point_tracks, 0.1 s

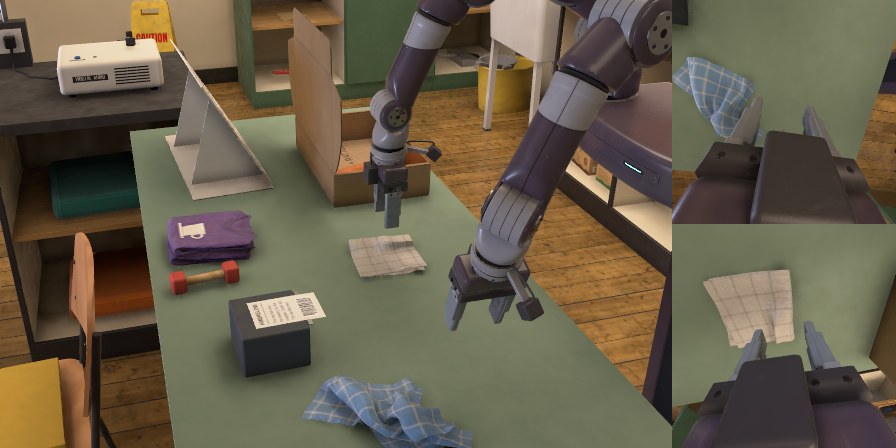R 100 -21 1622, 0 85 52, -25 -51 82, 56. L 202 133 1190, -9 65 75, 97 -12 22, 59. Base. Camera 815, -1 -89 -47
0: (387.6, 158.7, 1.559)
1: (391.3, 222.2, 1.591)
2: (379.7, 203.2, 1.653)
10: (492.1, 263.4, 1.100)
11: (498.2, 310.0, 1.199)
12: (447.8, 317.9, 1.182)
base: (0.000, 0.000, 0.000)

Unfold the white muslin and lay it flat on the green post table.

0: (387.1, 159.9, 1.561)
1: (390.9, 223.4, 1.592)
2: (379.3, 204.7, 1.654)
10: (492.0, 263.4, 1.100)
11: (498.1, 310.0, 1.199)
12: (447.7, 317.9, 1.182)
